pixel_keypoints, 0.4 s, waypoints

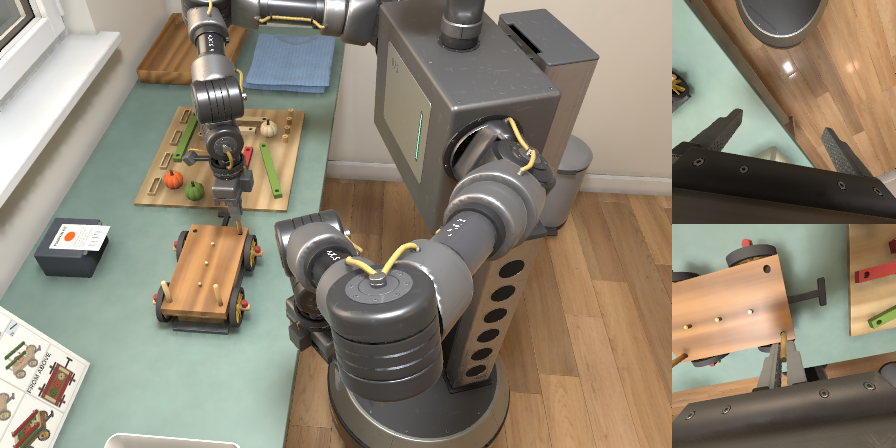R -216 -24 1204, 1 69 72, 8 -72 69, 9. L -28 222 928, 0 69 72, 62 57 -55, 110. Base. Camera 1761, 0 -69 -72

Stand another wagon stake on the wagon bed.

R393423504400490506402480501 L481634500 B500500500
